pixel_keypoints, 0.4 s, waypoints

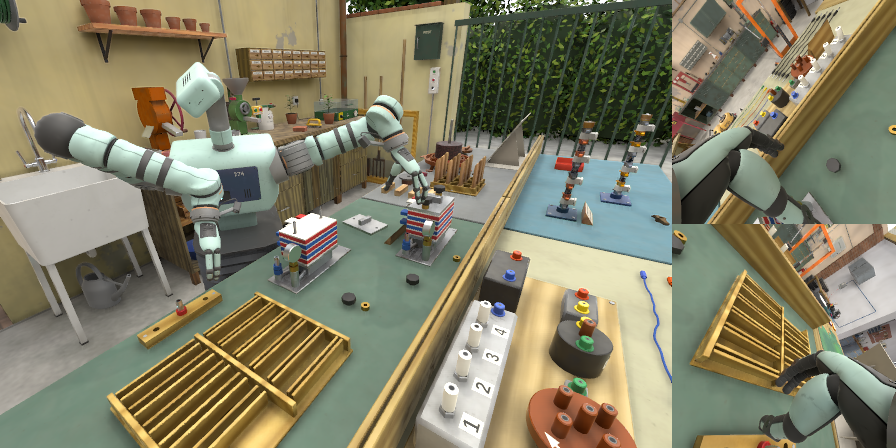R -292 110 742, -15 91 38, 37 40 -84, 36, tips 13 15 104, 20 63 105, 6 64 104. L 173 -78 810, -6 84 53, -75 -39 53, 81, tips 13 10 103, 18 -89 104, 3 -90 105. Base. Camera 537, -3 -90 -44

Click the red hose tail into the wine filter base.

R338533484342591487337610491t500500500i500500500 L574386500 B500500500
